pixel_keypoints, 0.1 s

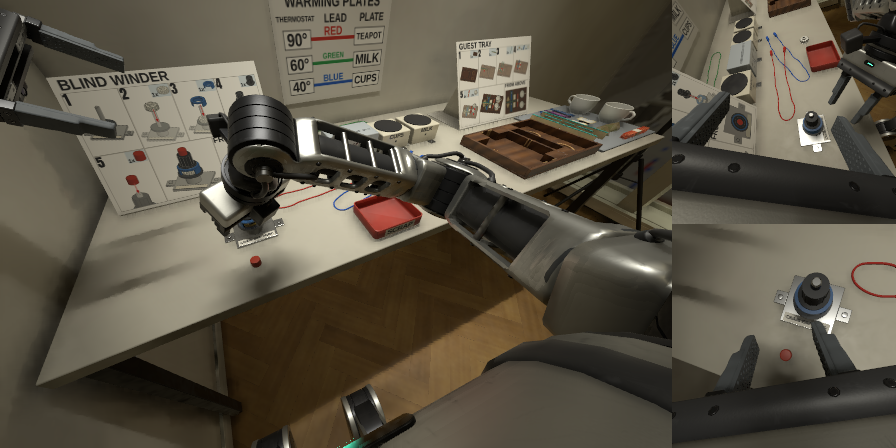R -166 -12 390, -46 34 82, 58 -58 56, 58. L -305 -175 299, 78 4 63, 21 92 -32, 110. Camera 1234, 0 -70 -71

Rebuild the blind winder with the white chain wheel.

R408404555383476551419444542 L121231500
